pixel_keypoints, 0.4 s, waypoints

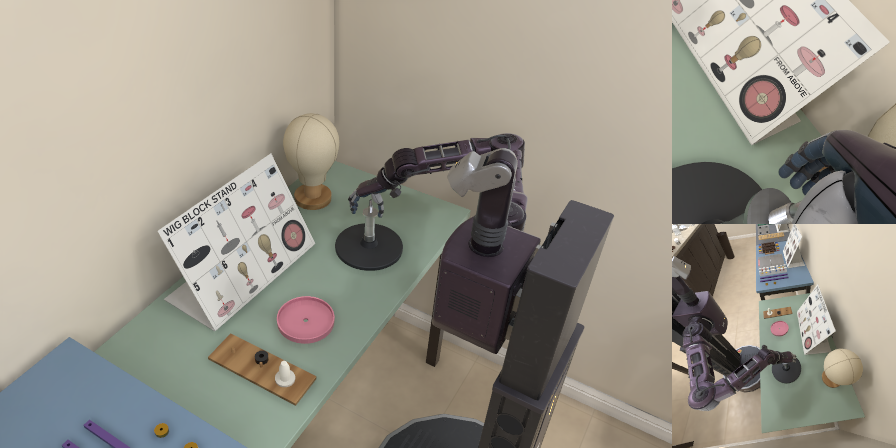R 87 -35 1854, 0 77 64, -96 -18 22, 62, tips 13 1 104, 18 76 105, 3 75 105, -10 76 102, -23 77 91. Base. Camera 1288, 0 -77 -64

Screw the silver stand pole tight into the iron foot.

R535429496541481500526478493t504550487i499472496m501484498r500491500l500493501 B500500500
